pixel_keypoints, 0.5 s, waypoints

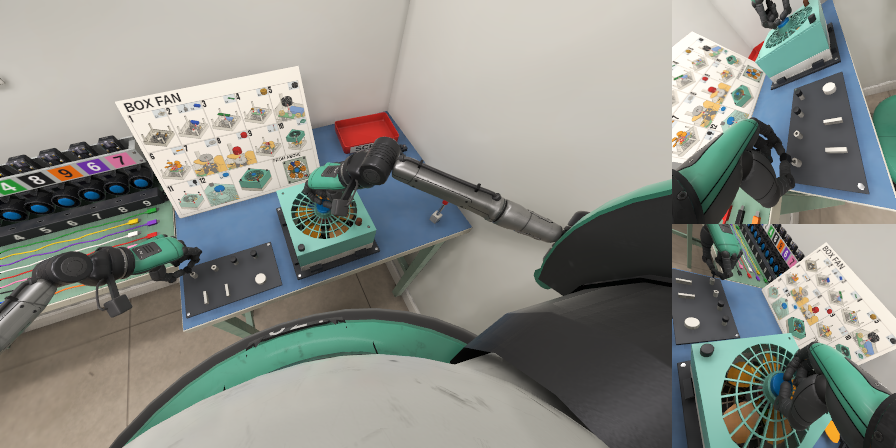R -29 -43 618, -3 50 87, -87 -44 23, 0, tips 18 39 101, 19 56 102, 7 44 72, -9 41 64, -21 39 58. L -351 109 612, 1 50 87, -64 67 -38, 2, tips 18 -35 106, 18 -60 108, 7 -45 62, -10 -43 55, -22 -42 50. Base. Head -15 59. Camera 1423, 0 -51 -86

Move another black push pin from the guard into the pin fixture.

R487427519493479513483473517t500495504i499506505m500500500r500500500l501500499 L322536507350571508356565503t502489494i502510494m500500499r500500500l501501500 B500500500
